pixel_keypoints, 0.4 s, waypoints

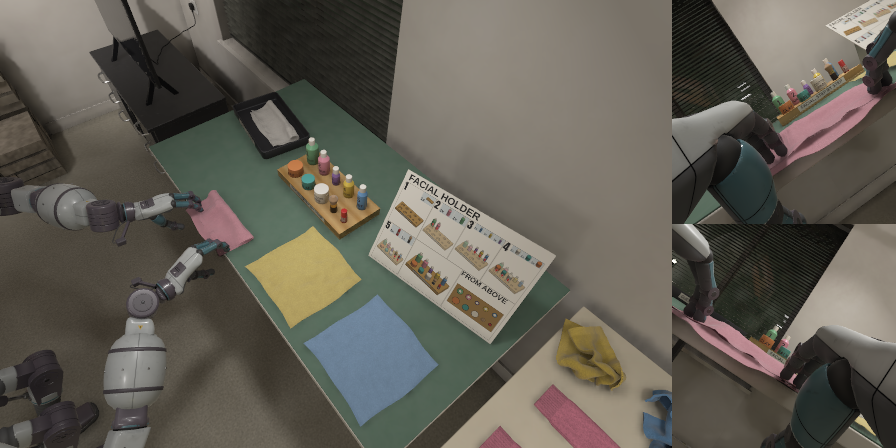R -379 111 1264, 49 0 87, 46 -85 -26, 76, tips 21 10 153, 30 106 155, 6 106 154. L -499 -25 1359, 52 27 81, -72 65 24, 77, tips 21 -10 153, 30 -106 154, 6 -107 154. Base. Camera 1054, -1 -60 -80

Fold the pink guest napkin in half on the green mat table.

R348559498374571498384537500t500500500i499499500m500498500 L319474498342502497359478499t500499499i499502500m500505500
